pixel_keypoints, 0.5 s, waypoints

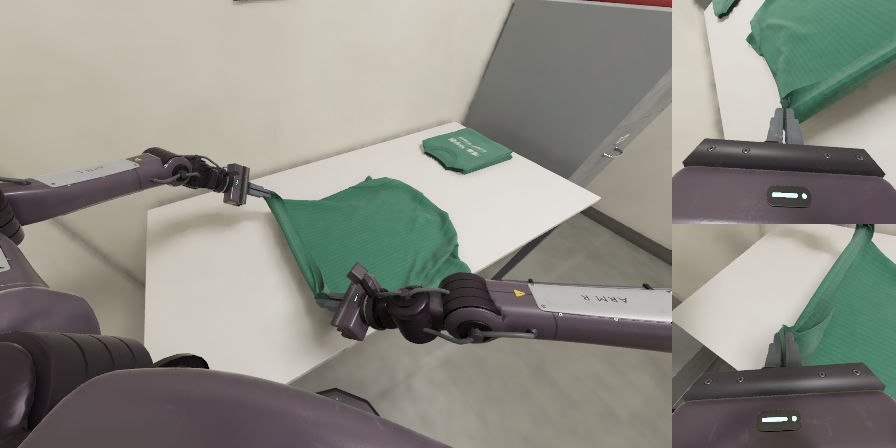R -26 167 503, -71 13 69, 45 -67 59, 4. L -222 -96 738, 68 16 72, -3 98 -19, 3. Base. Head 18 48. Camera 615, 0 -67 -75

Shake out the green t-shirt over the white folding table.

R507651568465651550472634557 L382464539418487537420473538 B500500500
